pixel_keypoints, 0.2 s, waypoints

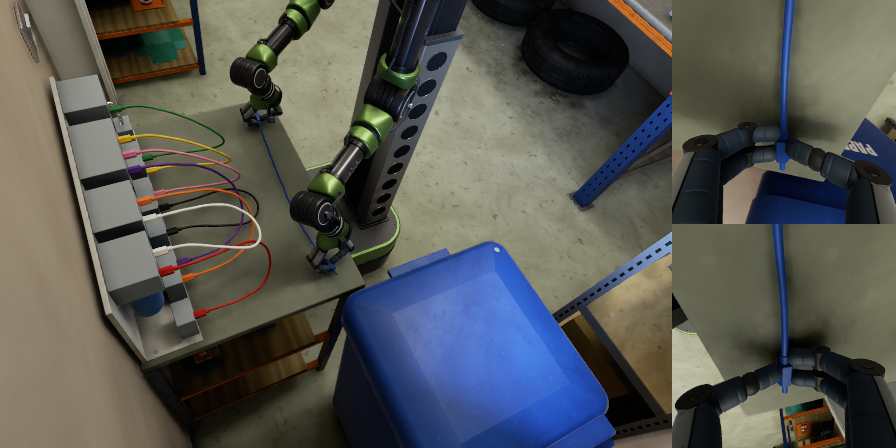R -238 -315 1441, -33 38 86, -88 19 -43, 5, tips 0 -10 125, 12 11 130, -12 12 131. L -18 106 1207, -12 71 70, 85 -30 44, 4, tips 0 10 125, 12 -11 130, -12 -12 131. Base. Camera 1084, 14 -52 -84

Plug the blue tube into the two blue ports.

R432303495425341492420341494t500516489i500483490m500481489 L499507492496555490490559493t500485490i500515491m500517490 B500500500
